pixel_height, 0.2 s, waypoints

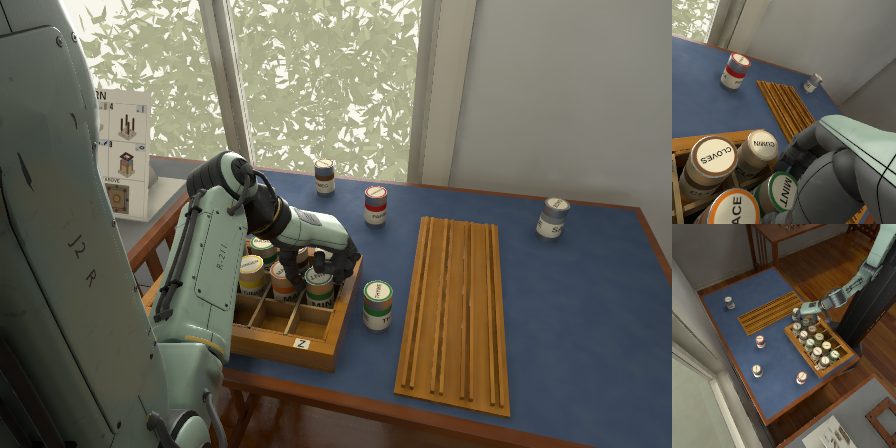R -45 525 531, 1 100 -1, 92 -1 39, 46, tips 19 23 149, 31 87 150, 8 88 150, -14 51 67. Base. Camera 622, -2 61 79, 100 3 0

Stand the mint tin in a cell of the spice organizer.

R318275097500500500505t500497500i500503500m500503500r500499503 B500500500
